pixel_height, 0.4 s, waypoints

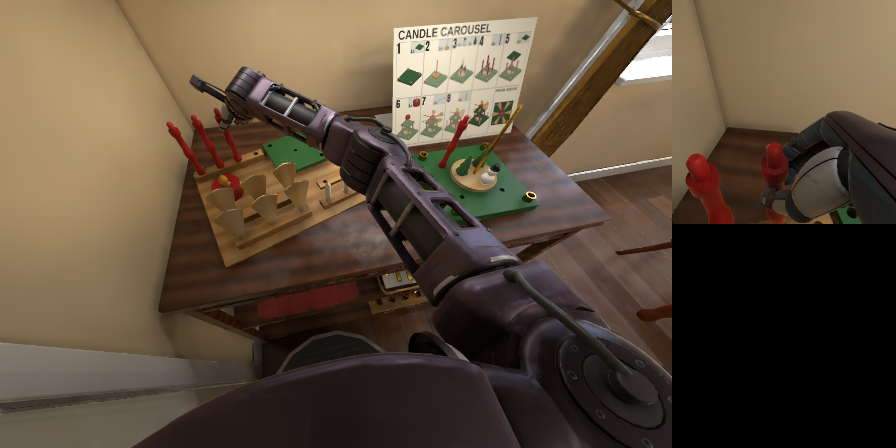R -281 345 520, -64 77 0, -1 0 100, 10, tips 13 26 105, 20 49 105, 5 50 105, -8 34 55, -18 33 49. Base. Camera 484, 0 84 54, 100 0 0

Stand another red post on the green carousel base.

R221118154500500500490t501508498i499497499m500497499r500500497l500500497 B500500500
